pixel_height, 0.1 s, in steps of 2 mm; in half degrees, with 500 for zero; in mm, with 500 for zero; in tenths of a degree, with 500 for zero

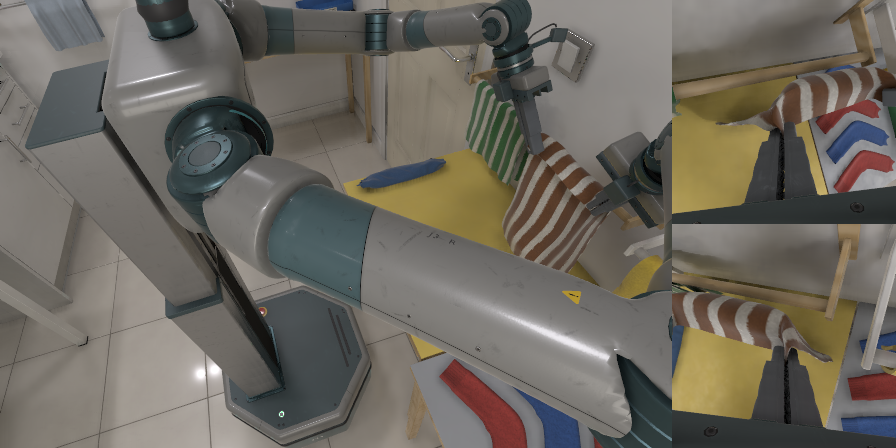R 425 543 450, 12 90 43, 36 36 -86, 2. L 371 543 623, 35 86 -38, 13 -45 -88, 3. Base. Camera 1641, -7 77 63, 100 9 0

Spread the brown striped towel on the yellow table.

R595207547500500500499 L532147547500500500499 B500500500
